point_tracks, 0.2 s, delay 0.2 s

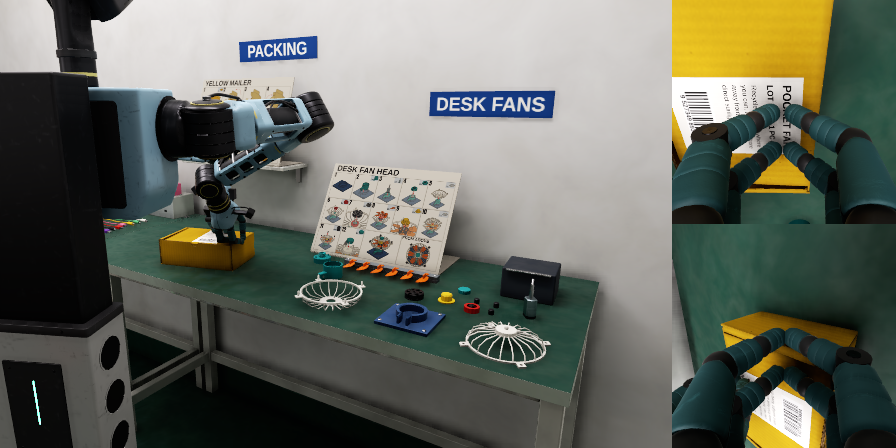R -282 39 1370, 15 65 75, -21 76 -61, 0, tips 19 -5 131, 19 7 131, -19 6 129, -19 -6 131. L -343 13 1461, -1 97 24, 25 -23 94, 3, tips 19 8 130, 19 -11 131, -19 -9 131, -19 7 130. Base. Camera 455, 0 -97 -24
0: (221.1, 208.2, 1.280)
1: (236.0, 233.9, 1.376)
2: (233.6, 239.5, 1.364)
3: (0.019, -0.005, 0.131)
4: (0.019, 0.007, 0.131)
5: (-0.019, 0.006, 0.129)
6: (-0.019, -0.006, 0.131)
10: (219.0, 187.8, 1.433)
11: (222.8, 226.4, 1.472)
12: (219.2, 228.2, 1.451)
13: (0.019, 0.008, 0.130)
14: (0.019, -0.011, 0.131)
15: (-0.019, -0.009, 0.131)
16: (-0.019, 0.007, 0.130)
base: (0.000, 0.000, 0.000)

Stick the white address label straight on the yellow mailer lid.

0: (221.3, 200.7, 1.277)
1: (236.2, 227.0, 1.373)
2: (233.8, 232.5, 1.361)
3: (0.019, -0.003, 0.130)
4: (0.019, 0.003, 0.129)
6: (-0.019, -0.002, 0.129)
10: (219.0, 183.7, 1.433)
11: (222.9, 222.3, 1.472)
12: (219.5, 224.0, 1.452)
13: (0.019, 0.009, 0.131)
14: (0.019, -0.008, 0.131)
16: (-0.019, 0.009, 0.131)
